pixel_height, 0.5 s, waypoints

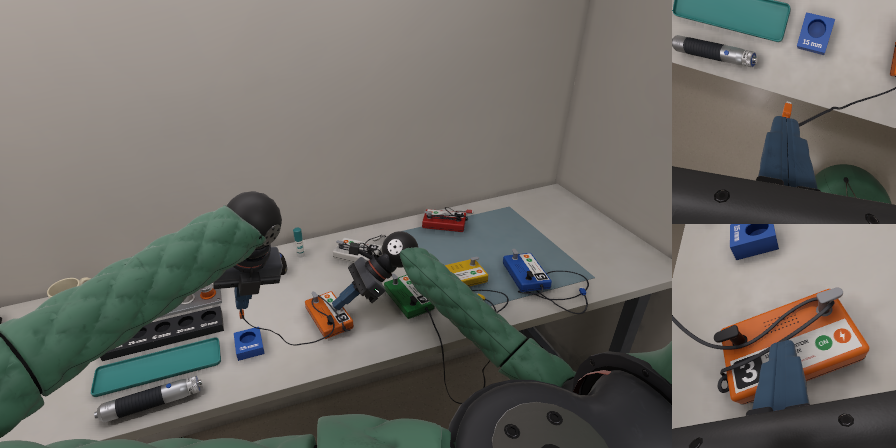R -60 802 878, -77 60 -20, -26 -1 97, 0. L -218 564 640, -29 94 19, 92 22 31, 0. Camera 845, -4 54 84, 100 8 0

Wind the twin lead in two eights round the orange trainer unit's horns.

R338306034500500498500 L205264335499499503501
